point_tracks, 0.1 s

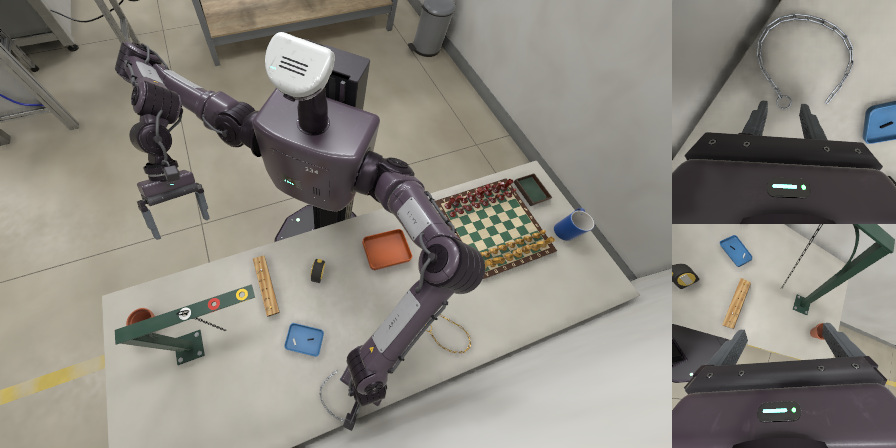R -379 0 760, 10 89 45, -69 38 -61, 110. L 65 455 886, -4 43 90, -85 -49 20, 46. Base. Camera 1025, 3 -43 -90
0: (164.1, 176.3, 0.707)
1: (205.9, 213.4, 0.800)
2: (153.0, 233.7, 0.721)
10: (362.8, 383.6, 0.777)
11: (347.9, 375.1, 0.892)
12: (367.8, 388.8, 0.879)
base: (0.000, 0.000, 0.000)

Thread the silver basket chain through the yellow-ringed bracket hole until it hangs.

0: (164.4, 175.8, 0.707)
1: (206.2, 213.0, 0.800)
2: (153.3, 233.2, 0.721)
10: (362.2, 383.3, 0.781)
11: (347.7, 374.9, 0.896)
12: (367.4, 388.5, 0.883)
